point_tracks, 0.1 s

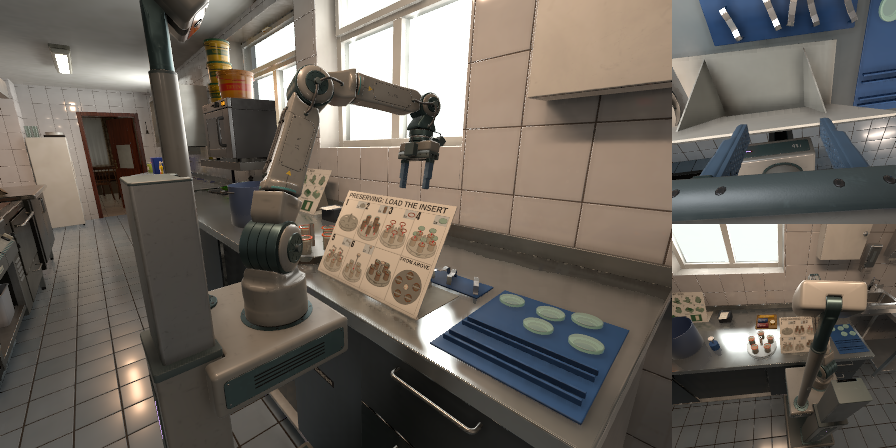R 229 -116 921, -12 99 6, 61 12 -78, 72. Base. Camera 429, -3 -97 -25
0: (418.7, 142.4, 0.914)
1: (400.9, 183.1, 0.957)
2: (426.1, 183.9, 0.885)
base: (0.000, 0.000, 0.000)

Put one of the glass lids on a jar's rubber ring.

0: (439.6, 149.2, 0.881)
1: (421.3, 191.0, 0.931)
2: (447.6, 192.8, 0.855)
